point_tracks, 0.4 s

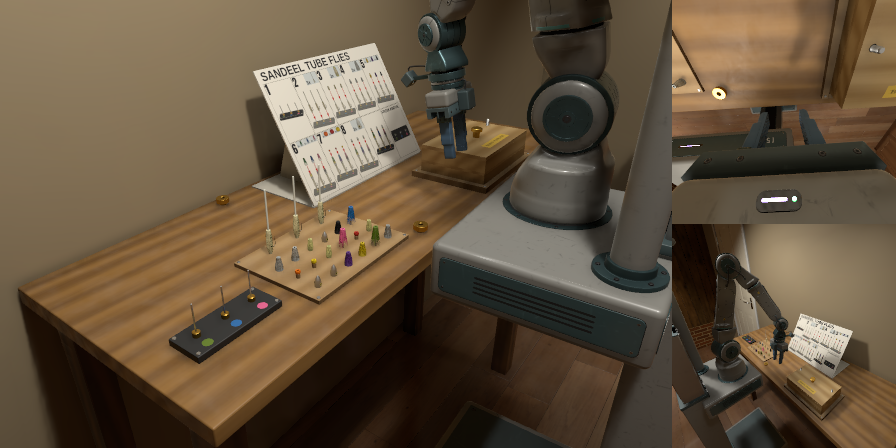R 238 -150 1063, 19 92 34, 59 -39 71, 43. Base. Camera 480, -3 -89 -46
0: (447.4, 86.5, 1.022)
1: (447.7, 152.1, 1.041)
2: (461.5, 142.9, 1.086)
base: (0.000, 0.000, 0.000)

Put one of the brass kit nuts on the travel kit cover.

0: (420.4, 108.0, 0.968)
1: (432.2, 175.6, 0.984)
2: (437.8, 163.6, 1.037)
